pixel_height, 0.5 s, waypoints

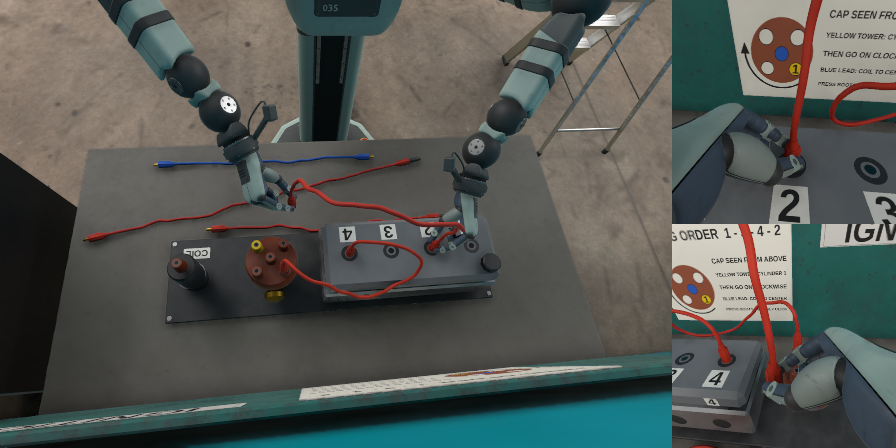R -40 632 299, 76 63 -14, -19 1 -98, 4, tips 13 28 104, 13 50 106, 6 38 52, -9 36 47. L 254 682 240, -65 65 -39, -51 0 86, 2, tips 12 -31 104, 13 -53 106, 5 -38 52, -8 -36 47. Base. Camera 829, 7 92 37, 100 -7 0

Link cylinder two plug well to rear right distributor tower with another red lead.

R289201196500500500496t501517494i503482493m500500500r500499501 L435242149500500500505t501504499i501496499m500500500r500500500 B500500500
